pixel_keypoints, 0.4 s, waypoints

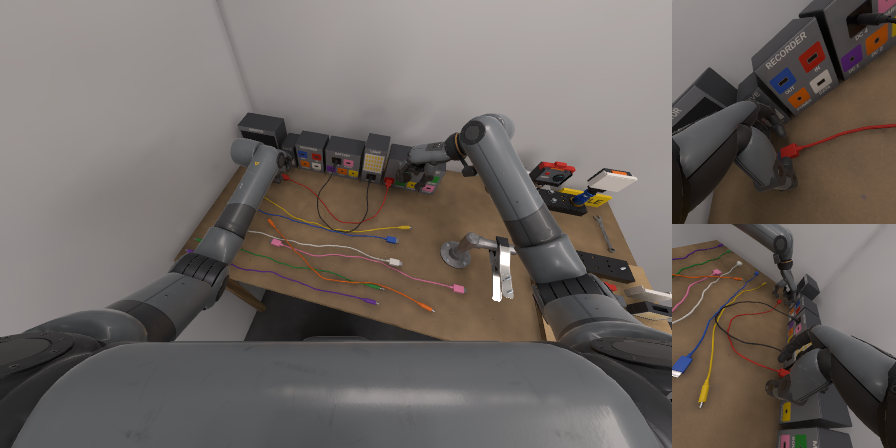R 222 -129 660, -5 51 86, -88 -44 21, 14, tips 25 24 124, 26 75 125, 6 35 77, -12 33 68. L -192 -181 823, 2 49 87, -25 84 -47, 17, tips 17 -23 108, 26 -69 109, 6 -44 75, -13 -40 66. Base. Head 0 58. Camera 1440, 0 -53 -85

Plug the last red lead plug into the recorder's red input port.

R590384500578436501570431498t499499500i500499500m500500499r500500500 L441394525446438519451424524t500500500i500500499m500500500r500500500 B500500500
